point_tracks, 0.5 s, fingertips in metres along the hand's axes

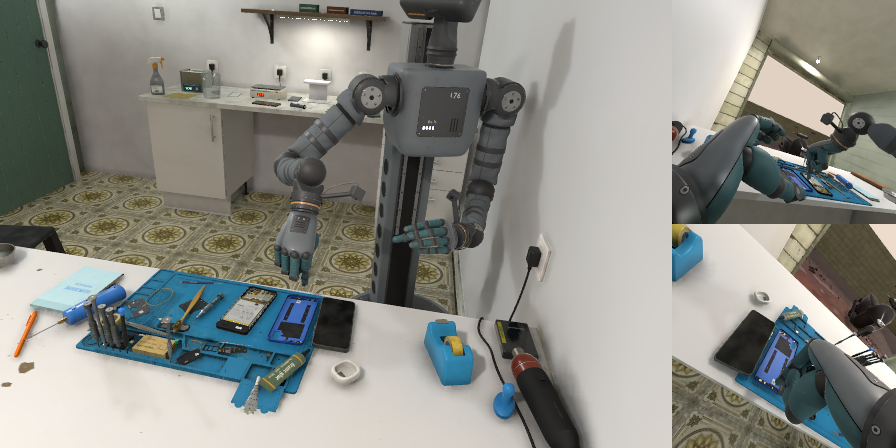R -66 114 924, -5 89 45, -18 43 -88, 0, tips 21 44 80, 18 46 124, 6 44 75, -10 40 66, -22 39 60. L 148 25 983, -98 17 -14, -11 19 98, 84, tips 15 2 125, 21 -96 125, 4 -96 125, -12 -97 122, -28 -97 106. Camera 558, 5 -90 -43
0: (304.0, 226.9, 0.870)
1: (303.8, 276.6, 0.933)
2: (301.4, 282.0, 0.915)
3 thumb: (0.021, 0.044, 0.080)
4 index: (0.018, 0.046, 0.124)
5 middle: (0.006, 0.044, 0.075)
6 ring: (-0.010, 0.040, 0.066)
7 little: (-0.022, 0.039, 0.060)
10: (455.2, 225.5, 1.001)
11: (397.4, 238.4, 1.034)
12: (409.8, 230.5, 0.933)
13 thumb: (0.015, 0.002, 0.125)
14 index: (0.021, -0.096, 0.125)
15 middle: (0.004, -0.096, 0.125)
16 ring: (-0.012, -0.097, 0.122)
17 little: (-0.028, -0.097, 0.106)

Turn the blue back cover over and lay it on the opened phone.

0: (305.0, 226.7, 0.869)
1: (305.0, 276.1, 0.934)
2: (302.7, 281.5, 0.916)
3 thumb: (0.021, 0.044, 0.084)
4 index: (0.017, 0.052, 0.126)
5 middle: (0.006, 0.044, 0.074)
7 little: (-0.022, 0.038, 0.059)
10: (455.2, 225.4, 1.001)
11: (397.3, 238.4, 1.034)
12: (409.8, 230.5, 0.933)
13 thumb: (0.015, 0.003, 0.125)
